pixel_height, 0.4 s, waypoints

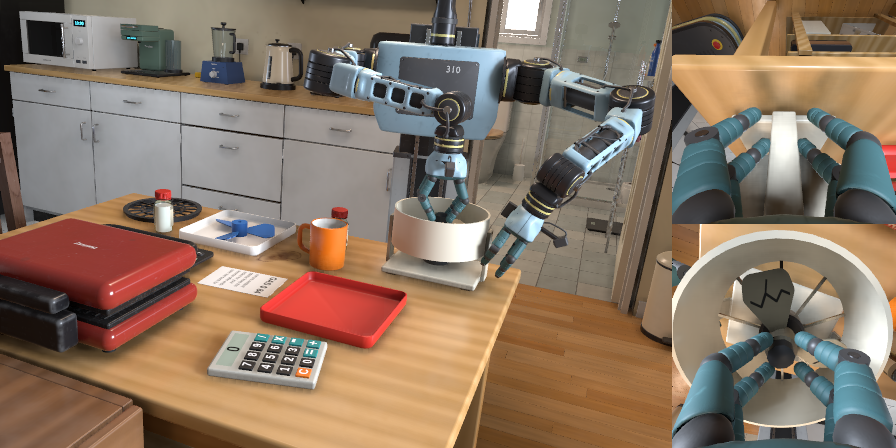R 244 364 1257, 0 100 0, -100 0 8, 21, tips 18 -18 131, 19 19 131, -19 19 131, -19 -18 131. L 362 447 1210, -40 90 17, -39 0 -92, 45, tips 19 31 131, 19 -30 131, -19 -21 131, -19 21 131. Base. Camera 498, 2 30 95, 100 -6 0

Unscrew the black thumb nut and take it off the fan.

R440213133500503500494t500505500i500496500m500495500r500505500 L494261049500501500501t500500500i500499500m500520492r500479492 B501500500
